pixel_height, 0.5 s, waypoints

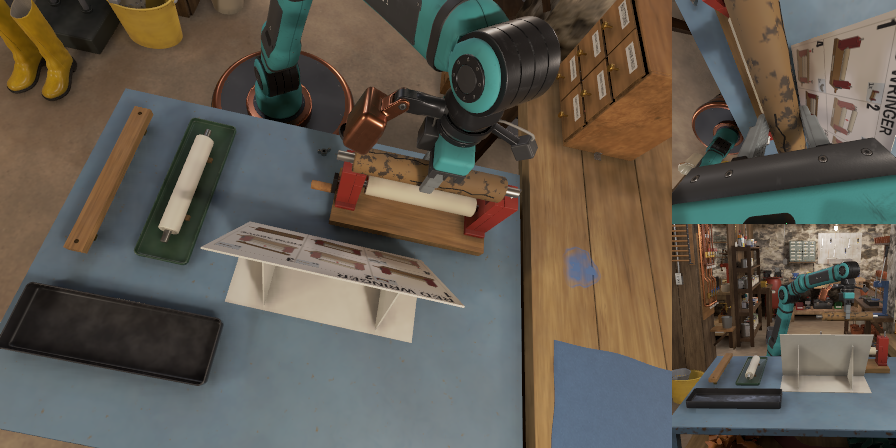R 203 492 290, 0 100 0, -18 0 -98, 43. Camera 805, 9 93 36, 99 -10 0

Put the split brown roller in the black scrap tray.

R327233335500500500490
